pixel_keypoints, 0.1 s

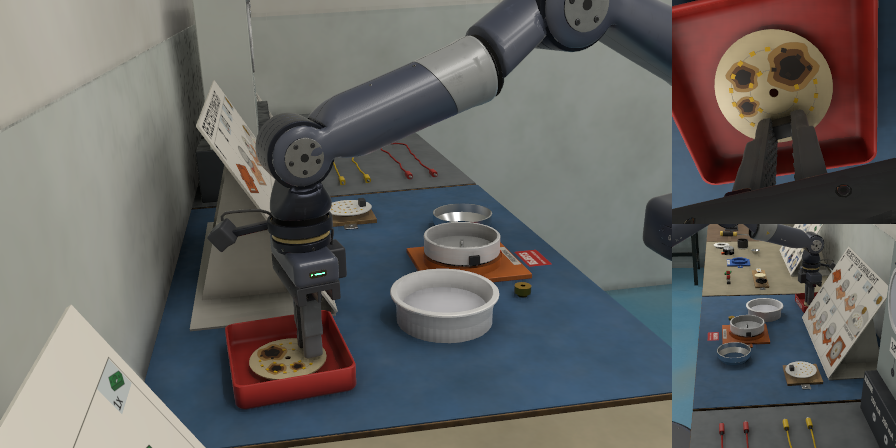R -30 134 749, 6 94 33, -32 -30 90, 15. Base. Camera 1225, -5 -94 -34

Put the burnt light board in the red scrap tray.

R466536502476686511471674494 B500500500
